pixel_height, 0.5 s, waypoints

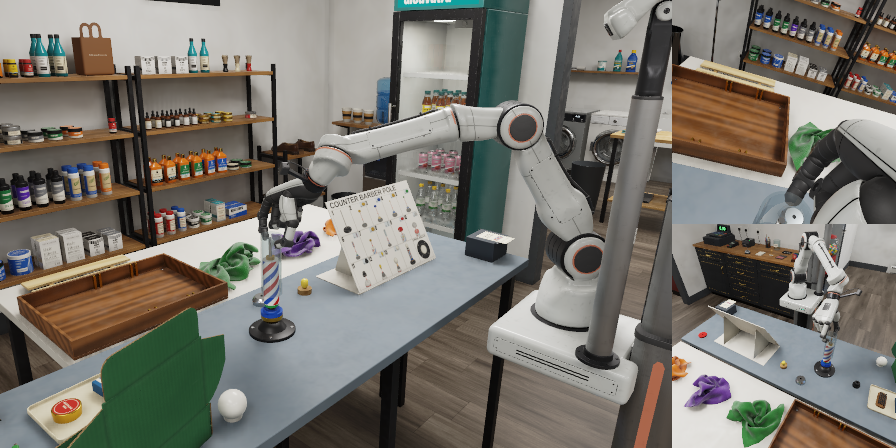R -156 467 1244, -25 96 -15, -57 -2 82, 30, tips 23 31 160, 23 101 160, 9 64 89, -14 61 80, -31 59 72. Base. Camera 714, 0 32 95, 100 -1 0

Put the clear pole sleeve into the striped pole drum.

R271259202500500500485t501507498i501494499m500499500r500500500l501500500 B500500500
